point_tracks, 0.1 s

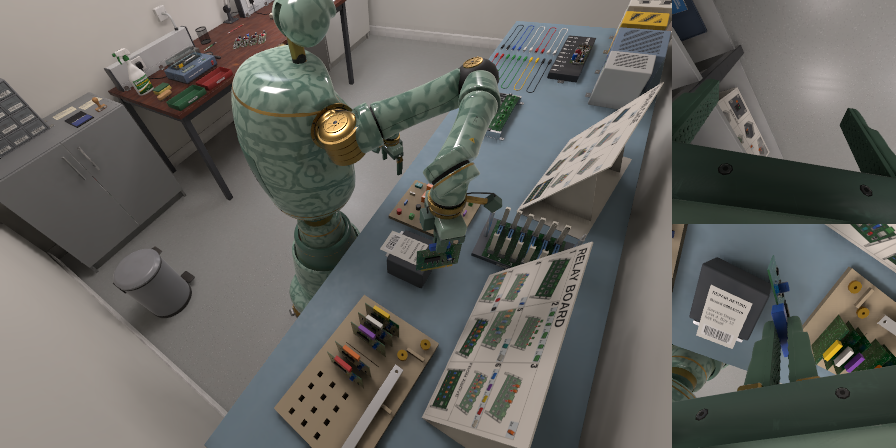R 227 44 733, 15 63 76, 11 75 -65, 9. L 244 -259 1457, 15 62 77, -42 -66 62, 110. Base. Camera 1697, -15 -62 -77
0: (444.5, 206.6, 0.642)
1: (436.9, 238.2, 0.742)
2: (440.9, 248.6, 0.724)
10: (390.4, 141.0, 1.365)
11: (383.4, 155.4, 1.497)
12: (399.1, 171.9, 1.416)
base: (0.000, 0.000, 0.000)

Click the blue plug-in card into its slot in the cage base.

0: (463.8, 192.2, 0.659)
1: (454.0, 226.3, 0.757)
2: (458.6, 232.8, 0.744)
10: (390.4, 141.0, 1.365)
11: (383.4, 155.4, 1.497)
12: (399.1, 171.8, 1.416)
